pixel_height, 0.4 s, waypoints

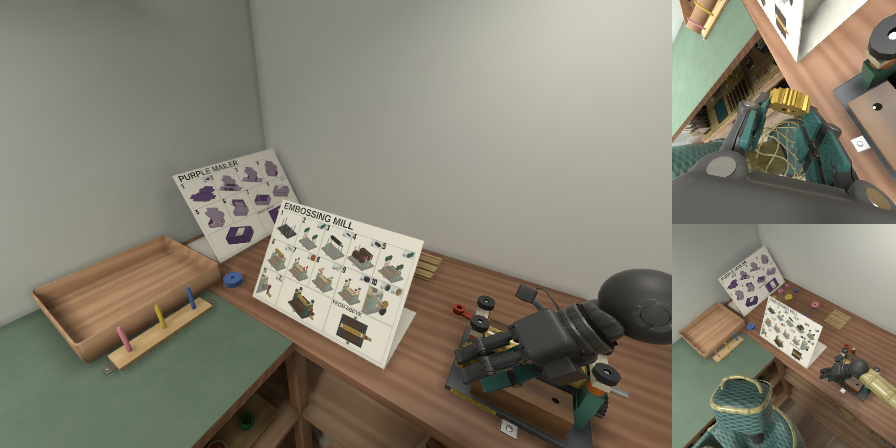R 232 428 303, -61 77 18, 79 60 11, 43. Base. Camera 599, 0 47 88, 100 0 0

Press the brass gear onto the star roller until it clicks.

R587369203536466480490 B500500500
